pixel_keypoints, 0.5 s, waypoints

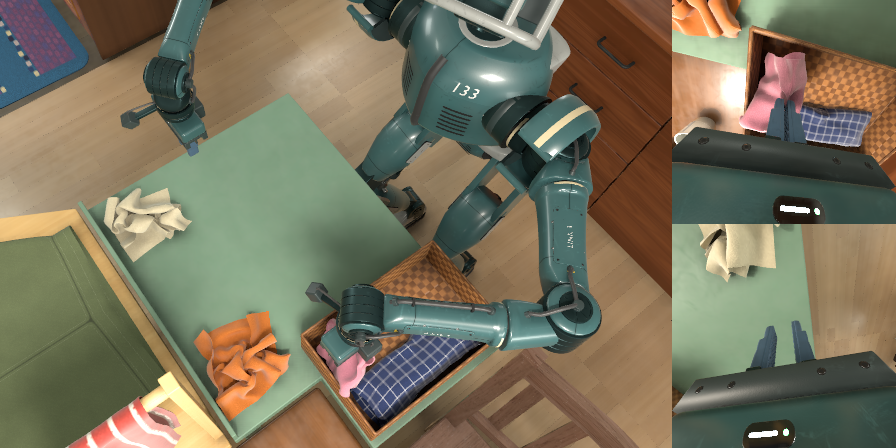R -290 -157 1273, -4 41 91, -60 -74 31, 22. L 29 210 1115, -4 42 91, 79 -54 28, 3. Base. Camera 1212, 4 -42 -91

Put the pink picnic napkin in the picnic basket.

R342327501 L524650512523673510515683511 B500500500
